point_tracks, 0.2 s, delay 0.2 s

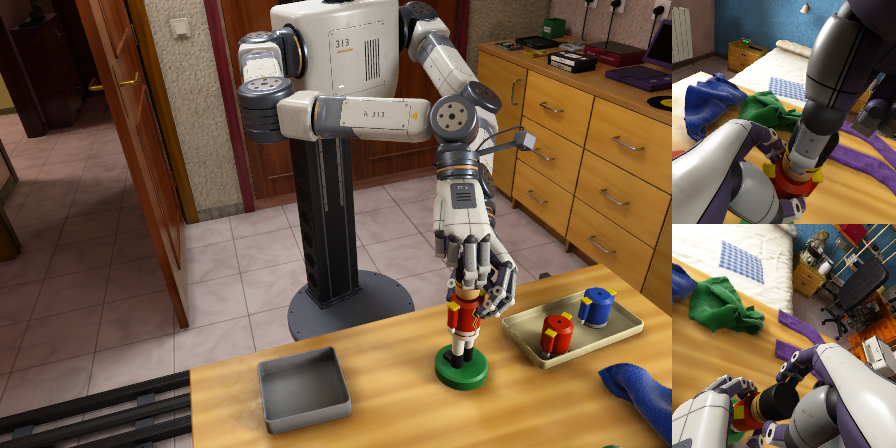R 202 69 759, 7 85 53, -4 53 -85, 45, tips 15 17 124, 24 76 125, 6 77 125, -10 40 66, -21 39 60. L 214 126 800, -50 86 -14, -72 -32 62, 41, tips 15 -17 124, 24 -73 126, 7 -73 125, -10 -43 56, -22 -42 51. Base. Camera 697, -7 -85 -53
0: (473.5, 199.4, 0.696)
1: (463.9, 255.6, 0.787)
2: (471.7, 281.4, 0.732)
3: (0.015, 0.017, 0.124)
4: (0.024, 0.076, 0.125)
5: (0.006, 0.077, 0.125)
6: (-0.010, 0.040, 0.066)
7: (-0.021, 0.039, 0.060)
10: (502.2, 237.0, 0.816)
11: (452.0, 293.6, 0.818)
12: (485.5, 309.4, 0.781)
13: (0.015, -0.017, 0.124)
14: (0.024, -0.073, 0.126)
15: (0.007, -0.073, 0.125)
16: (-0.010, -0.043, 0.056)
17: (-0.022, -0.042, 0.051)
base: (0.000, 0.000, 0.000)

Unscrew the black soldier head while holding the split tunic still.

0: (474.5, 199.5, 0.696)
1: (478.3, 259.5, 0.776)
2: (457.3, 276.9, 0.743)
3: (0.014, 0.018, 0.124)
4: (0.024, 0.071, 0.125)
5: (0.006, 0.072, 0.125)
10: (502.6, 238.5, 0.818)
11: (456.4, 296.9, 0.815)
12: (481.7, 308.9, 0.787)
13: (0.016, -0.047, 0.116)
14: (0.022, -0.058, 0.122)
15: (0.006, -0.060, 0.121)
16: (-0.010, -0.043, 0.055)
